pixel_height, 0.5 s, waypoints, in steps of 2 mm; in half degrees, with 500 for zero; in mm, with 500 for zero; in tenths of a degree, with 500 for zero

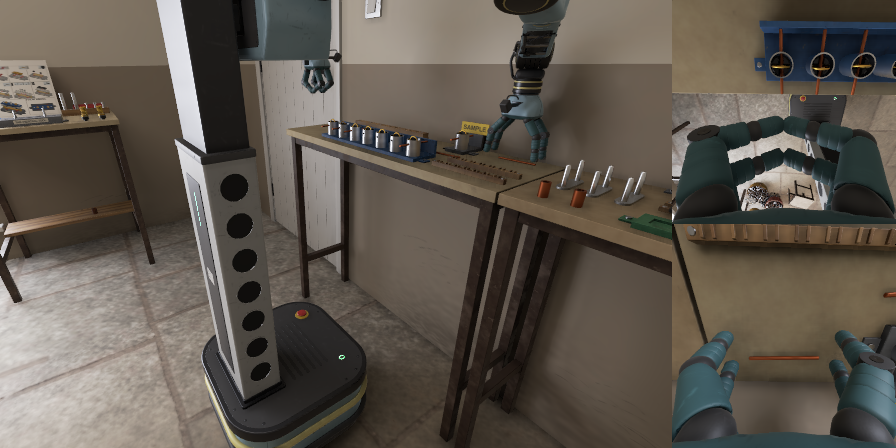R 445 210 865, 0 100 0, -60 0 80, 106, tips 19 -61 131, 19 61 131, -19 61 131, -19 -62 131. L -60 103 1202, 0 100 0, 57 0 -82, 0, tips 19 6 109, 19 -7 109, -19 -7 108, -19 6 108. Base. Camera 1063, -1 43 90, 100 1 0

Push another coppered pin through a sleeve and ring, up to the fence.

R513157417500500500499t500500500i500500500m500500500r500500500 L317095480t500499499i500501499m500501499r500498499 B500500500
